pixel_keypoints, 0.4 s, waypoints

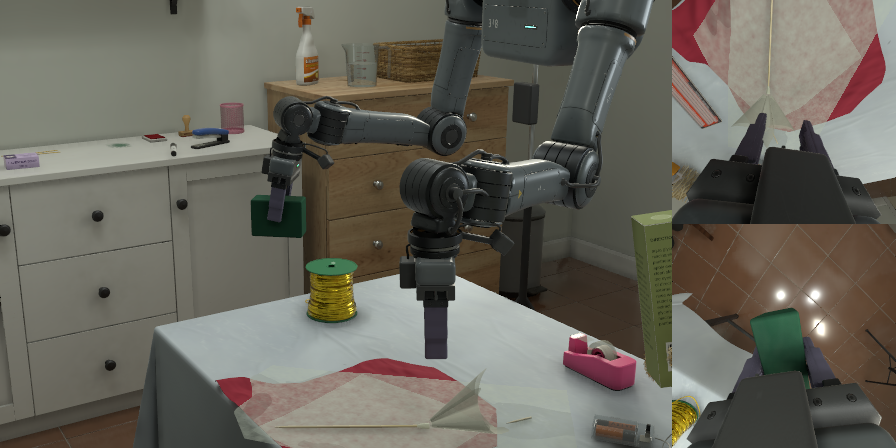R -123 -27 1852, -17 94 30, 17 -28 95, 52. L 133 156 1159, 4 97 25, 10 -25 96, 49. Base. Camera 1333, -1 -96 -28

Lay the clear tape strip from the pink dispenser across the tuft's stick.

R450399500438485502446473498 L653521563678636541660657551 B500500500
